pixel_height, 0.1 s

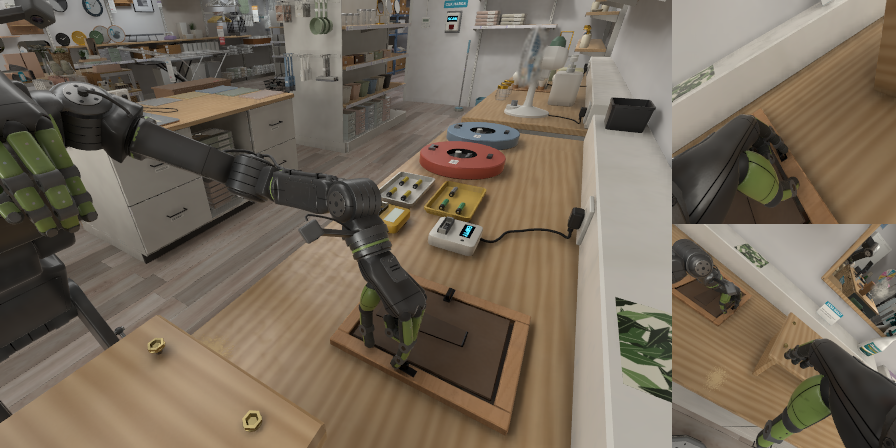R -297 150 310, 0 100 0, 84 0 -54, 96, tips 15 -12 123, 21 106 124, 4 106 125, -13 107 122, -28 104 102. L 58 409 323, -14 96 -23, -71 7 70, 21, tips 14 -22 124, 16 -72 126, 7 -44 74, -10 -40 66, -21 -39 59. Camera 440, -1 52 86, 100 2 0

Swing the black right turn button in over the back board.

R053198289 L384350020498480502501t502501501i498501499m500500500r500500500l500500499
